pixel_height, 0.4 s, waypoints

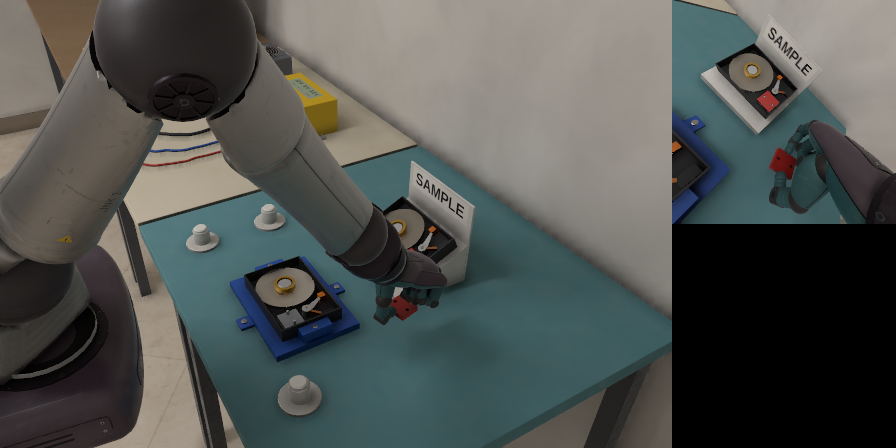R 93 609 639, 0 100 0, 75 0 67, 16, tips 17 25 107, 17 67 108, 6 45 63, -10 43 56, -22 42 51. Base. Camera 668, 0 58 82, 100 1 0

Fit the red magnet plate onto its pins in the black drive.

R308306057500521500485t500507497i501493497m500500500r500500500l500500500
